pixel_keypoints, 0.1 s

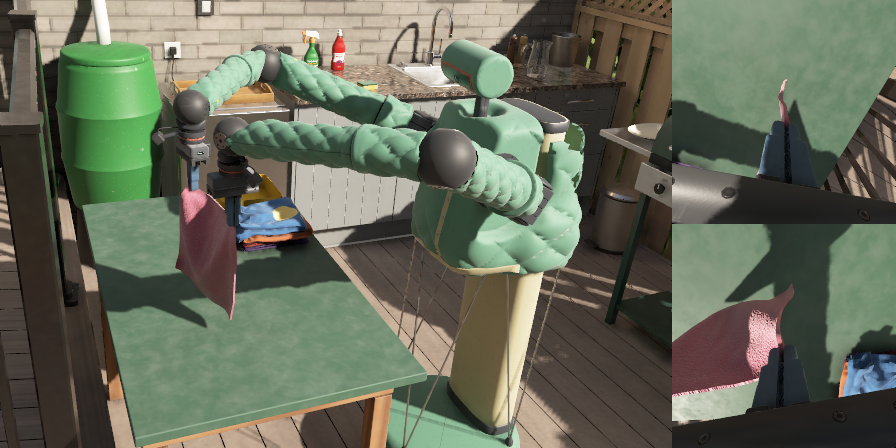R -372 -102 1815, -6 90 43, -53 -40 75, 3. L -244 -9 1644, -7 89 44, -87 16 -47, 2. Base. Camera 1856, 7 -90 -44

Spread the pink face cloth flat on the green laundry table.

R359370496361438498360434495 L389421486386493488392492486 B500500500
